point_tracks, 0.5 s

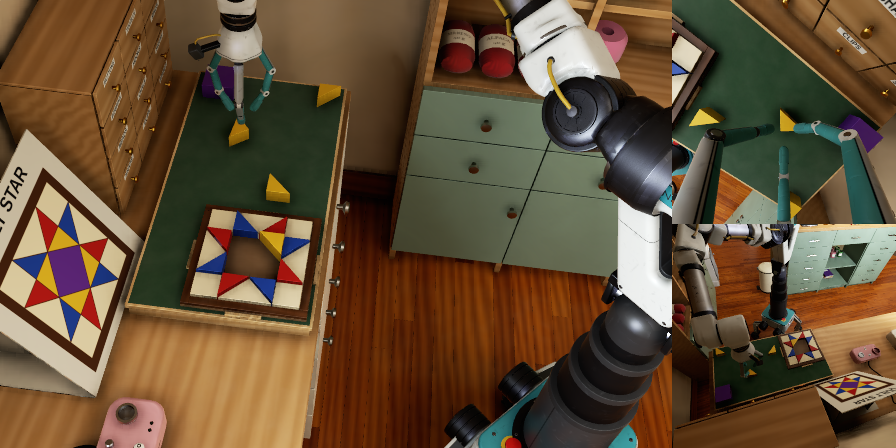R -176 -213 1492, -7 62 78, -3 -79 62, 34, tips 0 -23 200, 20 12 200, -20 12 200. Base. Camera 1165, 6 -61 -79
0: (239.0, 58.8, 1.398)
1: (240.2, 119.0, 1.476)
2: (241.5, 98.9, 1.509)
3: (0.000, -0.023, 0.200)
4: (0.020, 0.012, 0.200)
5: (-0.020, 0.012, 0.200)
base: (0.000, 0.000, 0.000)

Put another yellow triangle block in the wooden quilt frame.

0: (236.9, 71.1, 1.424)
1: (242.1, 129.0, 1.504)
2: (235.5, 109.5, 1.534)
4: (0.021, 0.012, 0.200)
